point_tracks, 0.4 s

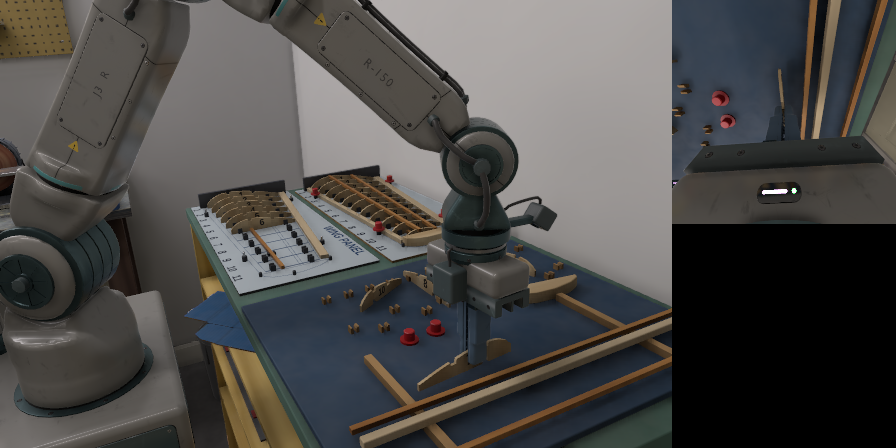R 156 143 594, 7 94 33, 46 26 -85, 2. Base. Camera 387, -7 -94 -34
0: (474.1, 251.5, 0.554)
1: (465.9, 344.2, 0.603)
2: (479.0, 353.1, 0.584)
base: (0.000, 0.000, 0.000)

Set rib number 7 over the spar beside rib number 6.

0: (436.3, 200.1, 0.588)
1: (430.3, 292.8, 0.635)
2: (444.2, 297.5, 0.621)
